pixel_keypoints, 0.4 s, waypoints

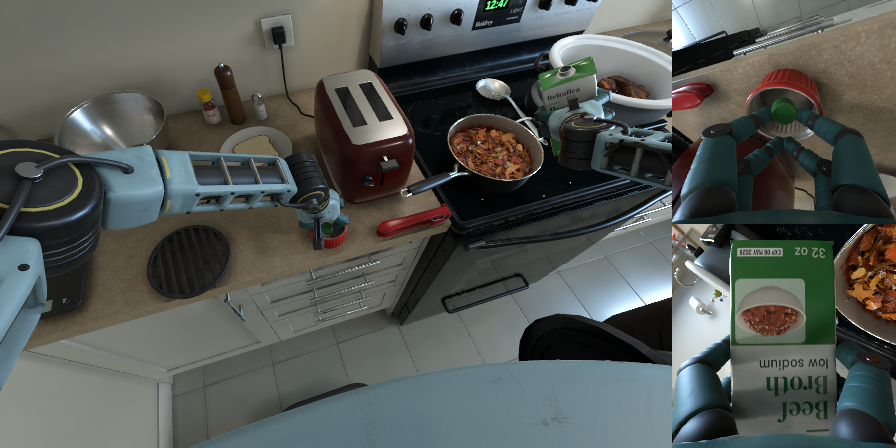R 505 -245 677, 44 -52 74, -80 15 58, 79, tips 19 -48 131, 19 47 131, -19 47 131, -19 -49 132. L -22 -13 699, 14 24 96, -99 9 12, 20, tips 19 18 131, 19 -18 130, -19 -5 130, -19 5 130. Camera 643, 0 -53 -85

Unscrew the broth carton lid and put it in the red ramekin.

R736360513756322512709346505t500539494i500440477m500440477r500559481 L479465498484491498495488500t500498499i500504499m500503498r500497498
